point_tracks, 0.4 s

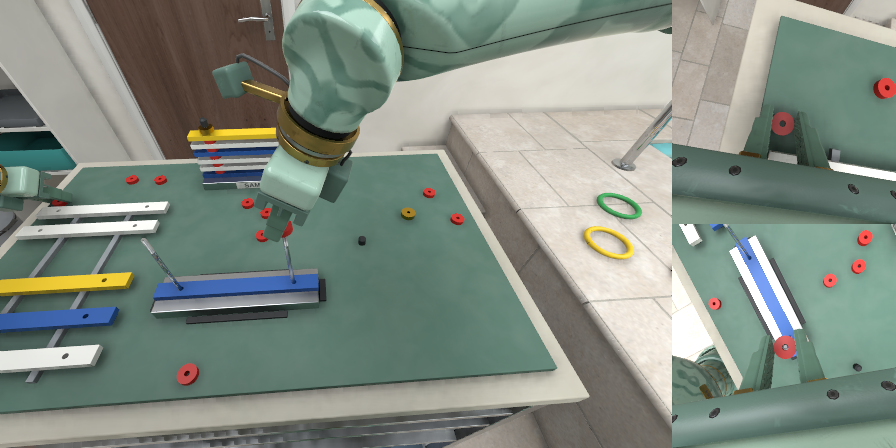R -69 -4 346, -38 57 72, 19 -72 67, 24. L -581 -56 598, -3 14 99, 100 -5 4, 25. Base. Head -4 46. Camera 425, 0 -69 -73
0: (309.3, 142.3, 0.259)
1: (271.5, 233.3, 0.332)
2: (283.3, 207.4, 0.361)
10: (-11.6, 179.5, 0.479)
11: (66.4, 195.7, 0.599)
12: (44.2, 196.7, 0.597)
base: (0.000, 0.000, 0.000)
head: (-0.067, 0.811)

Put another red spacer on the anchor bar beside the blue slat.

0: (310.2, 158.1, 0.271)
1: (274.2, 240.9, 0.346)
2: (284.0, 218.2, 0.371)
10: (-11.1, 179.7, 0.480)
11: (65.1, 195.9, 0.600)
12: (46.1, 196.8, 0.598)
